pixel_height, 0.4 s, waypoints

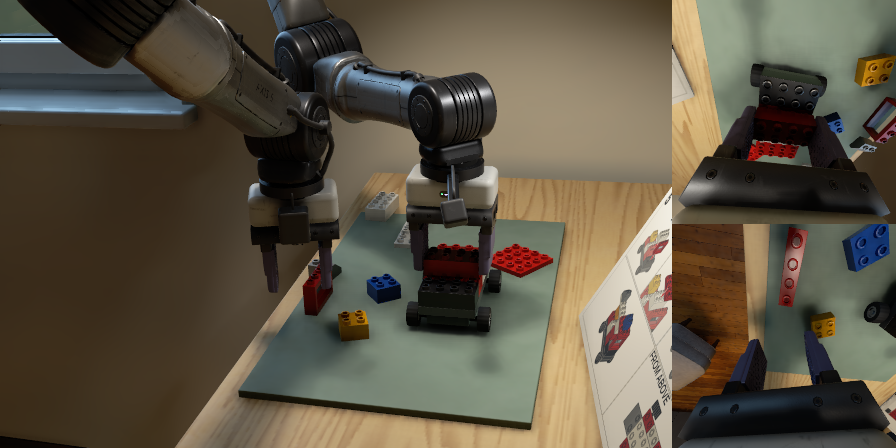R -69 454 956, 0 100 0, 100 0 4, 48. L 106 455 981, 0 100 0, -96 0 28, 63. Base. Camera 537, -2 38 92, 100 6 0

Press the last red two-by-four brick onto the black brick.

R298273083 L452256082500500500487 B500500500
